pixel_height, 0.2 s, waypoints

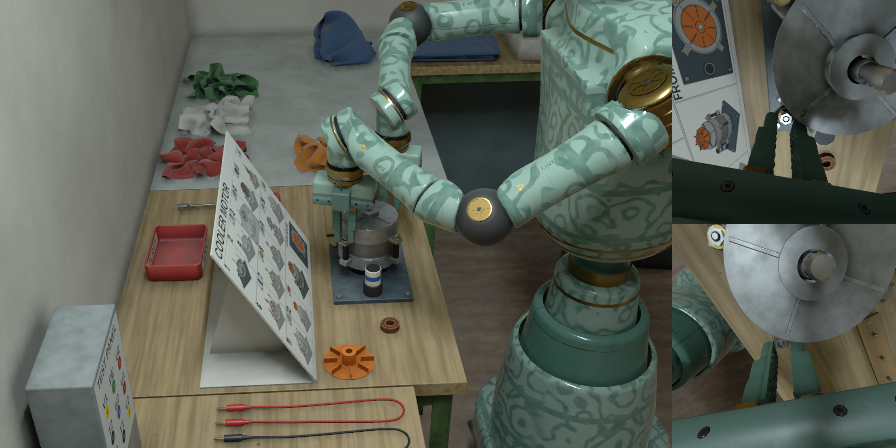R 103 830 1399, 1 100 -1, -98 1 21, 14. L 10 830 1283, -1 100 0, 98 1 -21, 14. Base. Camera 946, 0 53 85, 100 1 0

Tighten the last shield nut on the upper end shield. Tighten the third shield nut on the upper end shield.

R390201116500508500493 L344233116500509500493 B500500500
